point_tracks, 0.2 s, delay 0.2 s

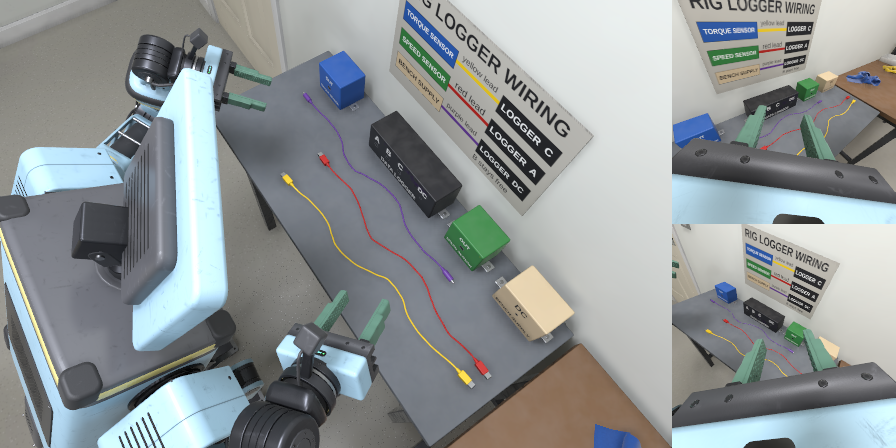R 35 110 602, 47 -55 69, 86 12 -49, 53. L -147 -263 896, 94 22 26, -14 95 -29, 49. Base. Camera 1836, 0 -41 -91
0: (316.6, 374.1, 0.520)
1: (337.5, 299.2, 0.620)
2: (385.3, 310.3, 0.585)
10: (201.0, 73.7, 0.865)
11: (258.4, 106.9, 0.885)
12: (265.0, 77.4, 0.906)
base: (0.000, 0.000, 0.000)

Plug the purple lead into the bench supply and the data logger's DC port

0: (373.1, 387.8, 0.576)
1: (384.7, 317.6, 0.677)
2: (428.9, 328.2, 0.642)
10: (215.3, 75.7, 0.904)
11: (273.3, 100.3, 0.937)
12: (273.0, 72.6, 0.959)
